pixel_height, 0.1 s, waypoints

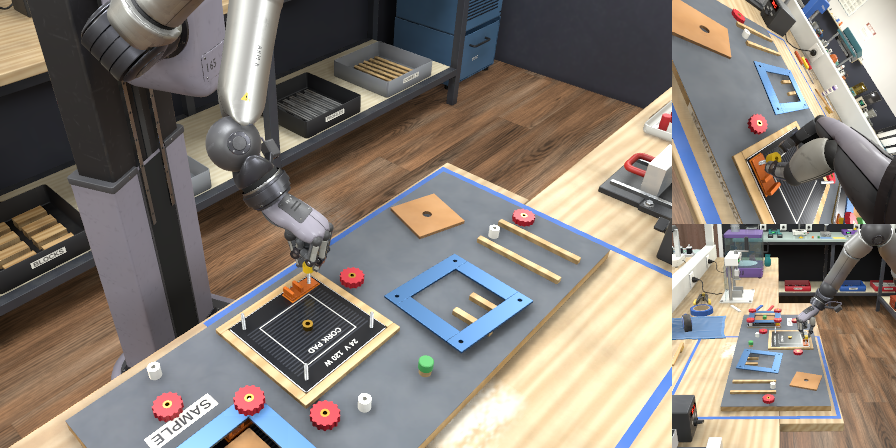R -37 593 673, 0 100 0, 91 0 -41, 5, tips 12 25 105, 13 47 106, 5 38 52, -8 36 47. Camera 660, 0 61 79, 100 0 0

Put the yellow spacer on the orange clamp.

R310266061500499500495t501513497i502487496m500500500r500499501
